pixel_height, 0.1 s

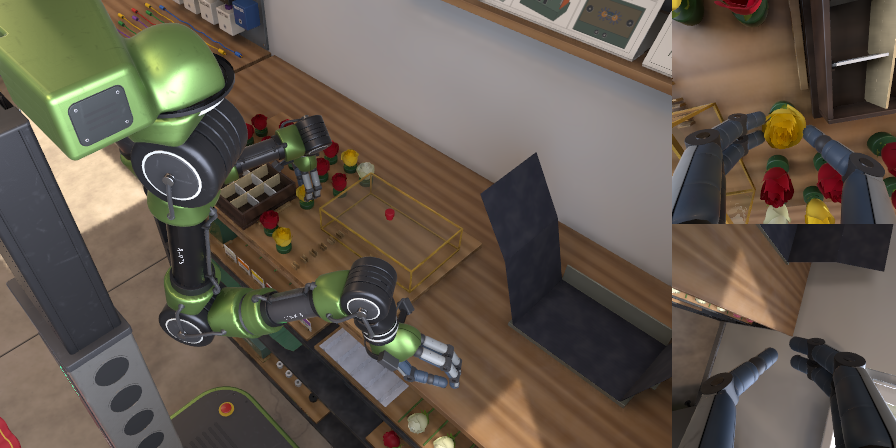R 155 918 546, 76 62 -20, 60 -79 -16, 13, tips 0 -15 146, 12 14 146, -12 14 147. L -112 1095 1219, 0 100 0, -45 0 90, 39, tips 0 29 145, 12 -28 146, -12 -27 146. Base. Camera 1164, -2 71 70, 100 3 0

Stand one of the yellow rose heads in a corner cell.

R445377247500500500499t500500500i500500500m500500500 L302178098500501500485t500492498i500507499m500506498 B500500500
